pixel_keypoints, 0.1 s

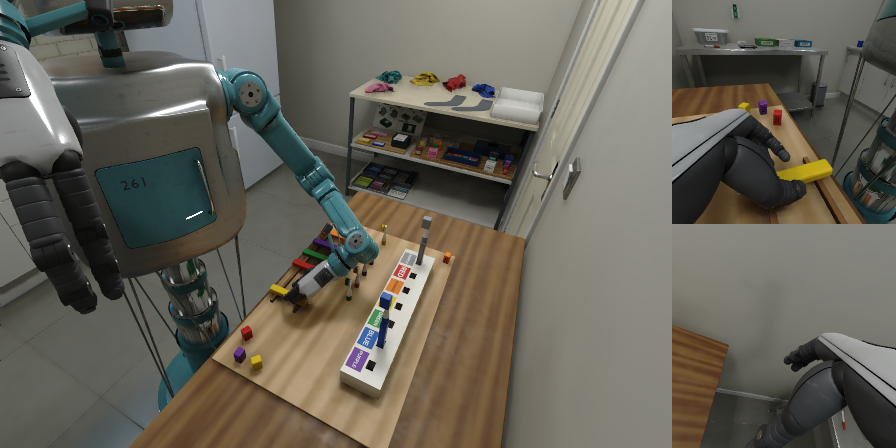R -192 12 268, -3 79 61, 58 51 -64, 96, tips 15 -12 123, 21 106 124, 4 106 125. L -117 173 897, -63 37 68, 46 -53 71, 17, tips 15 -24 125, 15 -69 125, 6 -44 74. Base. Camera 732, 3 -80 -61

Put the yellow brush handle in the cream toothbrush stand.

R169281500 L482585511457597507452609513t500495500i500505500m500500500 B500500500
